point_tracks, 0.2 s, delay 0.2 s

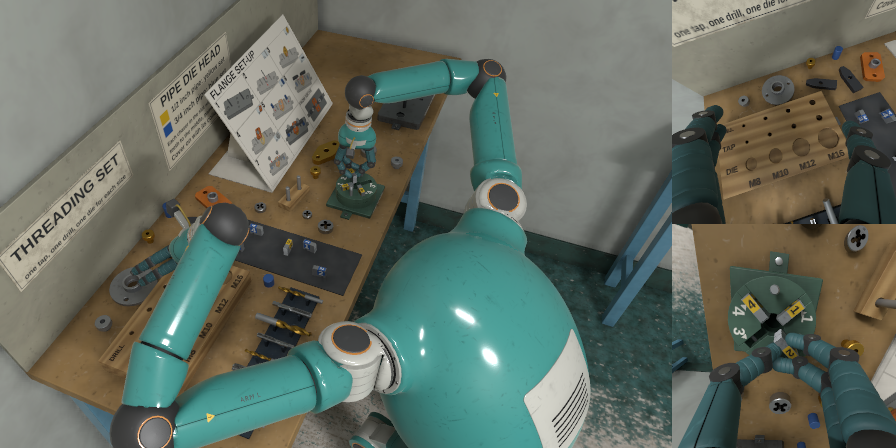R 46 -133 1353, -4 67 74, -98 -18 11, 0, tips 0 -10 145, 12 10 145, -12 -5 134. L -301 59 1001, -56 24 79, 66 -45 60, 126, tips 0 75 145, 12 -74 147, -12 -74 147. Base. Camera 980, 0 -67 -74
0: (356.4, 132.6, 1.264)
1: (356.9, 170.9, 1.352)
2: (349.2, 169.6, 1.354)
3: (0.000, -0.010, 0.145)
4: (0.012, 0.010, 0.145)
5: (-0.012, -0.005, 0.134)
10: (197.0, 241.1, 0.906)
11: (205.5, 236.4, 1.045)
12: (139.9, 274.6, 0.957)
13: (0.000, 0.075, 0.145)
14: (0.012, -0.074, 0.147)
15: (-0.012, -0.074, 0.147)
base: (0.000, 0.000, 0.000)

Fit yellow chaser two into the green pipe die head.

0: (355.9, 135.5, 1.271)
1: (356.4, 173.4, 1.359)
2: (348.7, 172.1, 1.361)
3: (0.000, 0.001, 0.140)
4: (0.012, 0.003, 0.143)
5: (-0.012, -0.008, 0.133)
10: (197.0, 241.1, 0.906)
11: (205.4, 236.5, 1.045)
12: (139.8, 274.6, 0.957)
